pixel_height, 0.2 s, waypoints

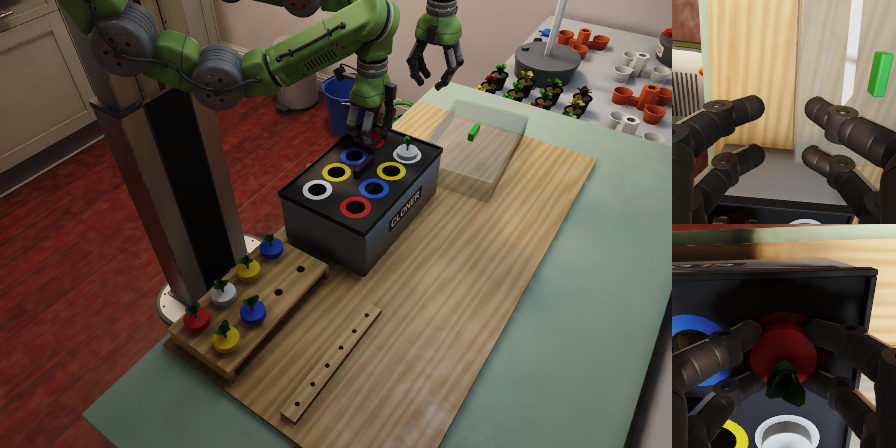R 54 631 895, 0 100 0, 58 0 81, 26, tips 19 -21 146, 18 21 146, -18 20 146, -18 -20 146. L 198 575 1029, 0 100 0, 86 0 -51, 25, tips 19 20 146, 18 -20 146, -18 -21 146, -18 21 146. Base. Camera 774, -2 71 71, 100 3 0

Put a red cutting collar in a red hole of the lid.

R370133146500500500507t500496500i500504500m500504500r500496500 L432077199t500500500i500500500m500500500r500500500 B500500500
